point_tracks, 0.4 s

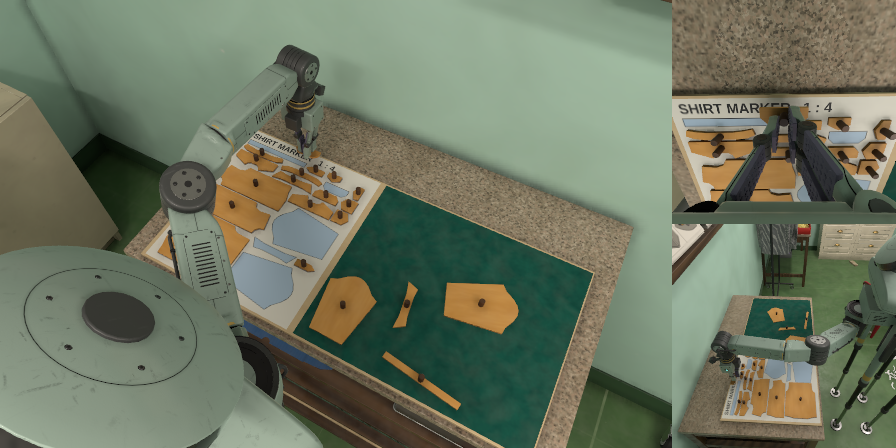R -74 -188 1296, 2 55 84, 86 41 -29, 11. Base. Camera 1042, -2 -55 -84
0: (301.0, 109.7, 1.196)
1: (299.2, 143.2, 1.300)
2: (309.9, 147.9, 1.292)
base: (0.000, 0.000, 0.000)

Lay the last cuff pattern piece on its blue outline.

0: (316.2, 120.2, 1.150)
1: (315.1, 155.0, 1.254)
2: (322.4, 158.2, 1.248)
